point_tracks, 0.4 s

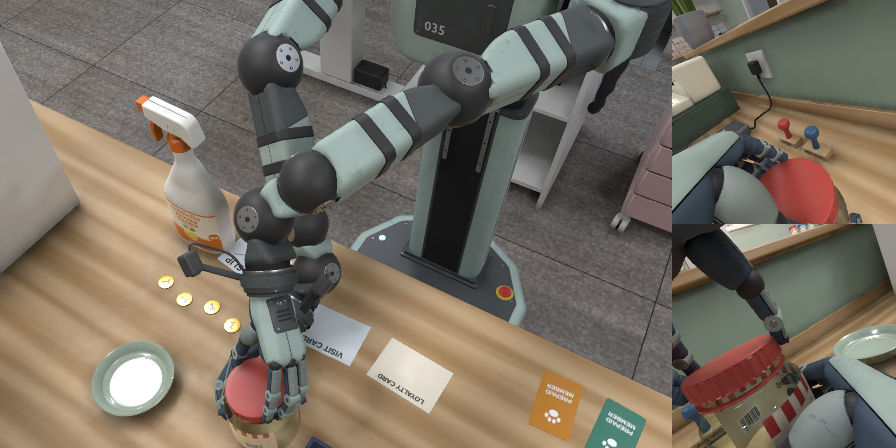R -98 229 786, 14 89 -43, -99 10 -12, 81, tips 14 -13 102, 18 85 106, 4 82 107, -10 81 104. L -97 191 731, -35 80 49, -58 -60 56, 69, tips 13 -1 105, 18 -82 106, 3 -83 105, -11 -80 102. Camera 803, -1 -63 -78
0: (250.8, 312.7, 0.838)
1: (297.6, 397.1, 0.792)
2: (218.6, 407.5, 0.780)
3: (0.014, -0.013, 0.102)
4: (0.018, 0.085, 0.106)
5: (0.004, 0.082, 0.107)
6: (-0.010, 0.081, 0.104)
10: (284.7, 310.6, 0.672)
11: (234.7, 357.2, 0.755)
12: (272.9, 413.1, 0.706)
13: (0.013, -0.001, 0.105)
14: (0.018, -0.082, 0.106)
15: (0.003, -0.083, 0.105)
16: (-0.011, -0.080, 0.102)

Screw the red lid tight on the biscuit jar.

0: (250.4, 313.0, 0.838)
1: (292.8, 398.0, 0.791)
2: (223.0, 407.3, 0.781)
3: (0.012, 0.020, 0.105)
4: (0.018, 0.061, 0.109)
5: (0.004, 0.067, 0.106)
6: (-0.010, 0.073, 0.105)
10: (289.3, 317.5, 0.666)
11: (242.7, 360.2, 0.752)
12: (261.6, 409.1, 0.709)
13: (0.016, -0.048, 0.095)
14: (0.017, -0.054, 0.106)
15: (0.004, -0.066, 0.104)
16: (-0.010, -0.071, 0.103)
